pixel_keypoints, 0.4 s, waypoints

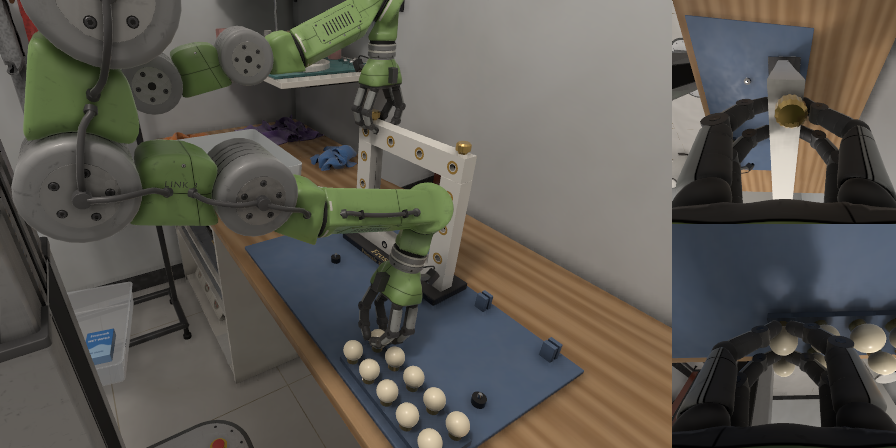R 79 205 765, -26 90 34, 52 43 -74, 3, tips 19 -9 145, 18 10 145, -18 7 144, -18 -11 146. L 97 -228 971, -1 86 51, 83 -28 49, 26, tips 19 22 145, 18 -21 144, -18 -20 144, -18 22 145. Base. Camera 1391, 2 -87 -50

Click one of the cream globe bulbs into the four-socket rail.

R563581502539660499546669504t499522488i500465477m500469480r500535478 L543283509544361504534364511t500462477i500549465m500548467r500450465 B500500500
